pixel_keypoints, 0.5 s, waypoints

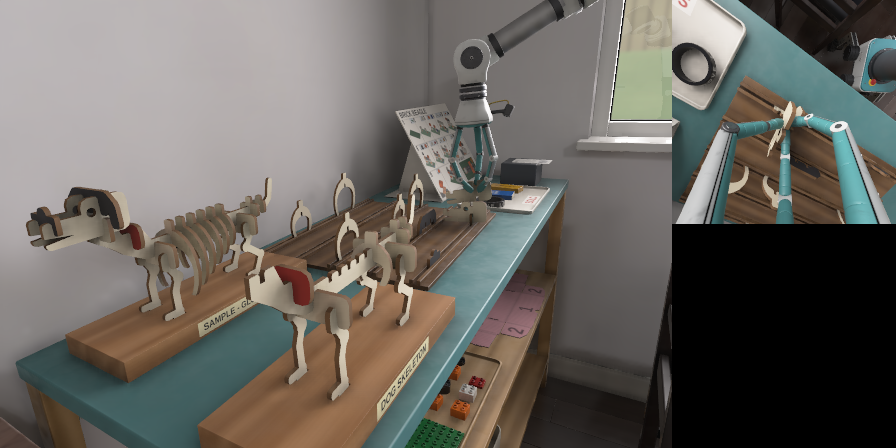R 333 -88 1072, 11 96 25, -49 27 -83, 7, tips 0 -6 199, 10 6 199, -9 8 200. Base. Camera 342, -5 -96 -29

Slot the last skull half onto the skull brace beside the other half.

R636381511639454508636456514t500518493i493487495m509487495 B500500500
